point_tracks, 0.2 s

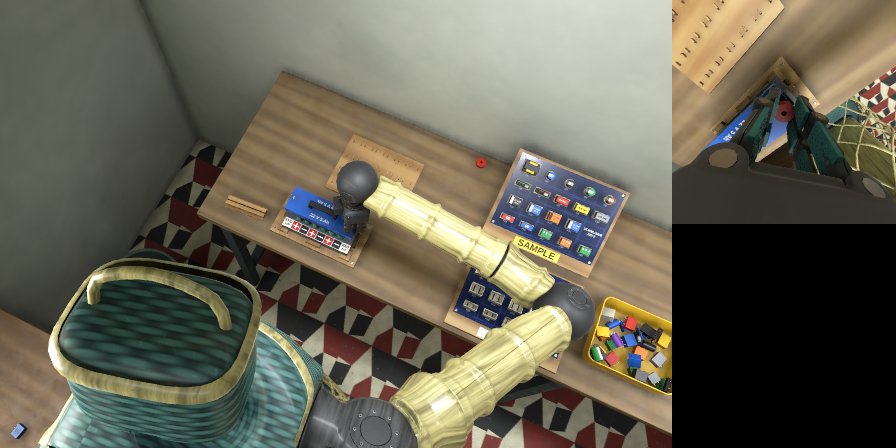R 42 -6 1438, -1 35 94, 10 93 -35, 21. Base. Camera 2269, 1 -35 -94
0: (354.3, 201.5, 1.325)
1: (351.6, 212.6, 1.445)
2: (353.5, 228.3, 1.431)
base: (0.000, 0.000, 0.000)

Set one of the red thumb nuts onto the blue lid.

0: (354.1, 201.7, 1.325)
1: (352.1, 216.7, 1.441)
2: (352.5, 224.5, 1.434)
